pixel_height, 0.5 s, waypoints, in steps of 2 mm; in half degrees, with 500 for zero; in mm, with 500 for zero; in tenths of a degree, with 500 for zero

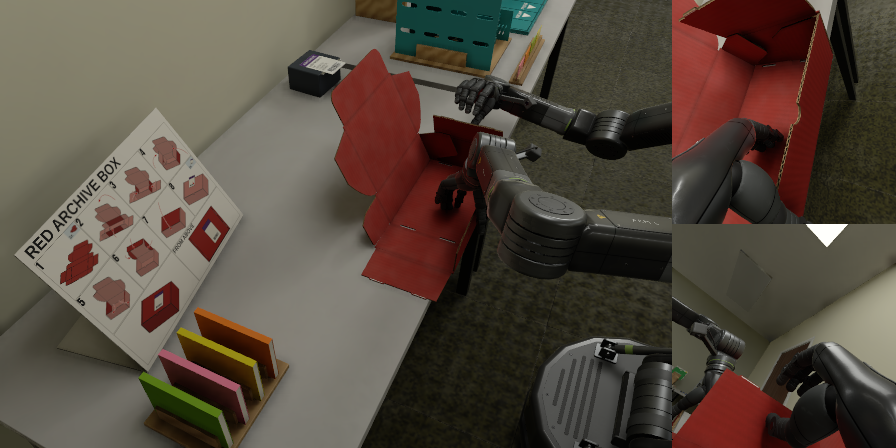R 285 712 1075, -47 24 -85, -12 -97 -22, 35, tips 15 23 124, 21 72 126, 4 73 126, -13 73 122, -27 75 109. L 256 837 887, 5 98 -20, 29 -21 -93, 96, tips 16 10 123, 21 -106 124, 3 -107 125, -12 -107 122, -28 -105 102. Base. Camera 1647, -2 69 72, 100 3 0

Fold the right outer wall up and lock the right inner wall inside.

R471126454505500496503t499496501i500500500m500500500r500500500l500499500 L468220400495501497488t499497501i501500499m504507502r500500500l500500500 B500500500
